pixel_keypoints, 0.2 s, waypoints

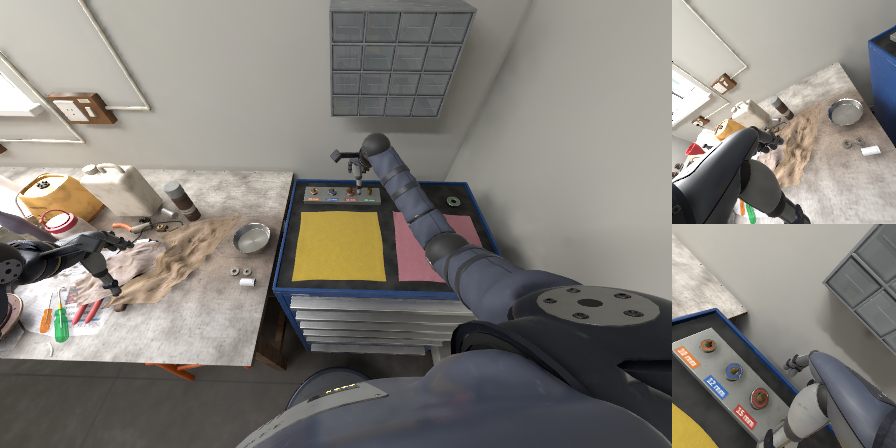R 68 -154 802, 0 62 79, -18 -77 61, 96, tips 16 -11 123, 22 103 125, 6 98 126, -10 40 66, -21 39 60. L -470 93 500, 0 62 79, 34 74 -58, 96, tips 15 12 123, 21 -106 124, 4 -106 125, -13 -107 122, -28 -104 102. Base. Head -20 52. Camera 1577, 0 -62 -79

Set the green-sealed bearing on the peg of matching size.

R521389500t499499500i502503500m500508499r500500500l500500500
